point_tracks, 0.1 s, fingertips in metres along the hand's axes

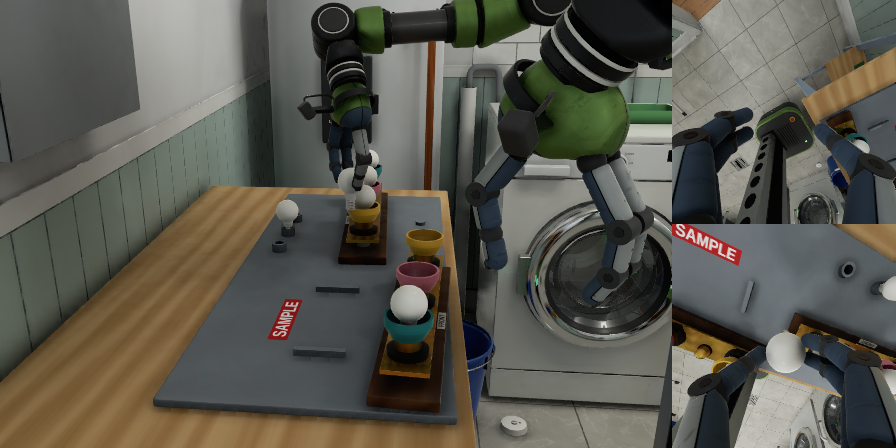R 25 -78 1110, 1 94 34, -37 -31 88, 36, tips 0 -26 145, 12 27 146, -12 28 146. L 159 31 509, 1 94 33, -73 -21 65, 67, tips 0 43 145, 12 -42 147, -12 -41 147. Base. Camera 470, -1 -94 -33
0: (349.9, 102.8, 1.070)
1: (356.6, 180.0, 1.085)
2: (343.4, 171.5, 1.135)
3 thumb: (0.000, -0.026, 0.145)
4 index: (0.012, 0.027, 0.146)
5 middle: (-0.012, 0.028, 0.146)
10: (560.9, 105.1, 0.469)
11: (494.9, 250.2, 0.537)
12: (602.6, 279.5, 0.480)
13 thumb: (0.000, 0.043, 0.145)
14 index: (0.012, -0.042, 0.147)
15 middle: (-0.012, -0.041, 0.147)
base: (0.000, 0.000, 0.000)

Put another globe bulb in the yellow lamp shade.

0: (380.5, 102.9, 1.037)
1: (387.9, 181.0, 1.059)
2: (372.6, 175.3, 1.093)
3 thumb: (0.000, -0.018, 0.143)
4 index: (0.012, 0.020, 0.144)
5 middle: (-0.012, 0.021, 0.146)
10: (560.7, 104.7, 0.470)
11: (494.5, 249.7, 0.537)
12: (602.7, 279.2, 0.480)
15 middle: (-0.012, -0.042, 0.147)
